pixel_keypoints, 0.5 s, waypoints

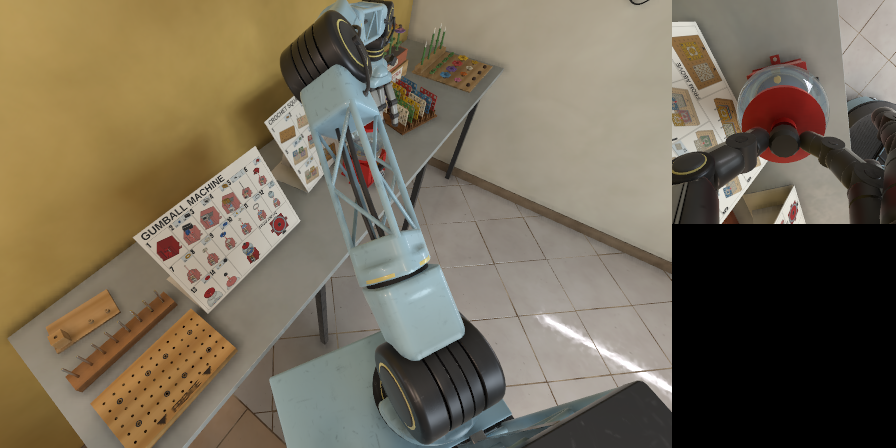R 108 -376 1089, 1 62 79, 60 62 -50, 28, tips 0 -27 176, 30 95 176, 0 25 178, -30 97 176. Base. Camera 919, 0 -60 -80

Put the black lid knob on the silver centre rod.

R535278499523330490540330511t500496499i500502499m500502500r500502499 B500500500
